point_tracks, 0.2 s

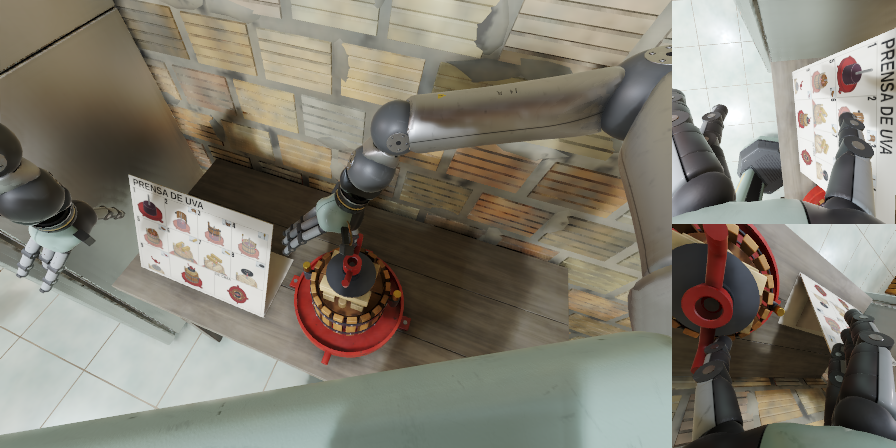R -32 39 668, -38 55 75, -91 -9 -40, 126, tips 0 -73 146, 23 74 146, 0 74 147, -23 70 150. L -499 32 620, -36 31 88, 51 -72 47, 126, tips 0 76 145, 23 -102 129, 0 -74 146, -23 -101 130. Base. Camera 872, 0 -54 -84
0: (342.2, 208.6, 0.579)
1: (350.5, 243.3, 0.697)
2: (287.0, 238.8, 0.639)
3: (0.000, -0.073, 0.146)
4: (0.023, 0.074, 0.146)
5: (0.000, 0.074, 0.147)
6: (-0.023, 0.070, 0.150)
10: (60.5, 219.9, 0.515)
11: (116.1, 213.4, 0.655)
12: (50.7, 267.9, 0.586)
13: (0.000, 0.076, 0.145)
14: (0.023, -0.102, 0.129)
15: (0.000, -0.074, 0.146)
16: (-0.023, -0.101, 0.130)
base: (0.000, 0.000, 0.000)

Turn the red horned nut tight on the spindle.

0: (360.1, 218.2, 0.569)
1: (365.5, 251.6, 0.688)
2: (302.4, 248.1, 0.629)
3: (0.000, -0.074, 0.145)
4: (0.023, 0.075, 0.146)
5: (0.000, 0.074, 0.146)
6: (-0.023, 0.075, 0.147)
10: (60.8, 220.3, 0.516)
11: (116.2, 213.7, 0.655)
12: (50.8, 268.2, 0.587)
15: (0.000, -0.074, 0.147)
16: (-0.023, -0.102, 0.129)
